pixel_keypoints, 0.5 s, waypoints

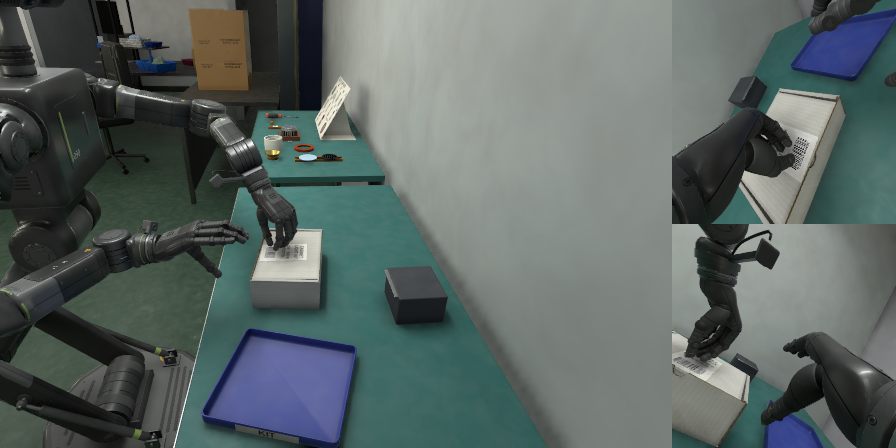R -223 62 820, 82 48 32, 57 -74 -37, 96, tips 15 -13 123, 21 102 126, 4 107 125, -12 107 122, -28 104 102. L -154 47 969, -5 87 49, -81 -32 49, 10, tips 15 -34 125, 21 -59 125, 4 -59 125, -13 -59 122, -28 -61 109. Base. Camera 616, 3 -88 -48

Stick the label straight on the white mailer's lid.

R340502500381571501407513501t500500500i500504498m500500500r500499500l500500500 L434458499430519502442527496t500508499i500491500m500491500r500491500l500492500 B501500500
